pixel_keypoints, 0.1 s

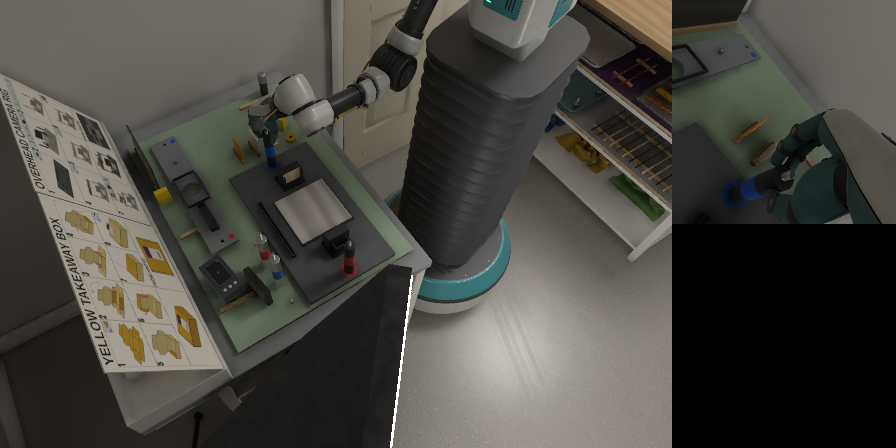R -180 -231 1317, 1 53 85, -78 -52 34, 23, tips 15 27 124, 24 65 125, 6 65 125, -10 42 57, -22 41 52. Base. Camera 1948, -1 -53 -85

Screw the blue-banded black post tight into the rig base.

R425316501440368505421365497t500499500i500502500m500502500r499500500l500500500 B500500500
